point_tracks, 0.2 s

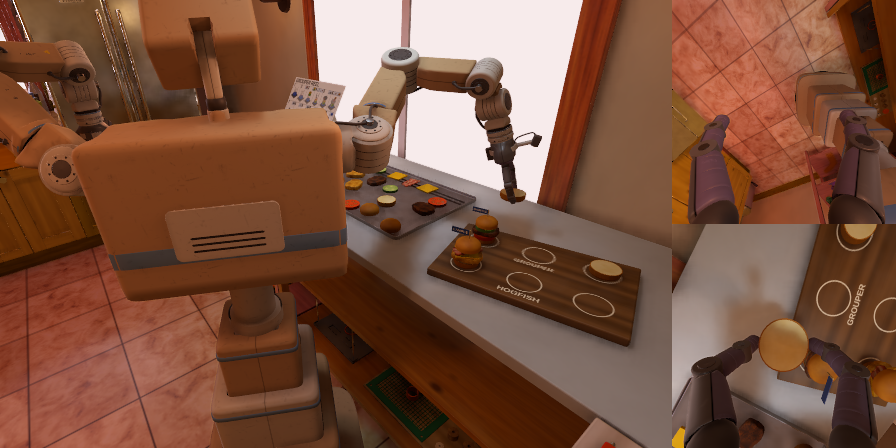R 463 -81 997, 35 88 33, -42 46 -78, 54, tips 0 -35 146, 0 35 146. L -613 -126 1037, 5 87 48, 99 -11 9, 126, tips 0 75 146, 0 -74 147. Base. Camera 572, -5 -87 -49
0: (502.5, 148.8, 0.957)
1: (512.8, 186.4, 1.025)
2: (511.3, 197.7, 0.968)
3: (0.000, -0.035, 0.146)
4: (0.000, 0.035, 0.146)
10: (94.1, 133.0, 0.979)
11: (137.8, 173.9, 1.044)
12: (81.8, 179.3, 1.031)
13: (0.000, 0.075, 0.146)
14: (0.000, -0.074, 0.147)
base: (0.000, 0.000, 0.000)

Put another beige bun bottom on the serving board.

0: (518.7, 155.7, 0.914)
1: (528.6, 195.6, 0.977)
2: (528.3, 205.4, 0.930)
3: (0.000, -0.032, 0.145)
4: (0.000, 0.032, 0.145)
10: (94.2, 133.0, 0.979)
11: (137.8, 173.9, 1.044)
12: (81.8, 179.2, 1.031)
